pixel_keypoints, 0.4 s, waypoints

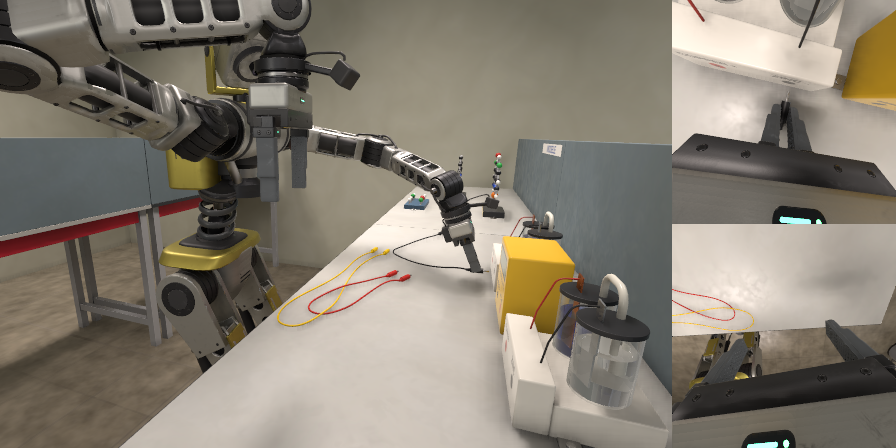R -66 -52 483, 0 97 23, -19 23 -95, 110. L 339 102 884, 36 93 9, -34 22 -91, 11. Base. Camera 350, 0 -97 -23

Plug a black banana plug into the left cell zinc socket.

R447299500 L630492495644562503644558491 B500500500
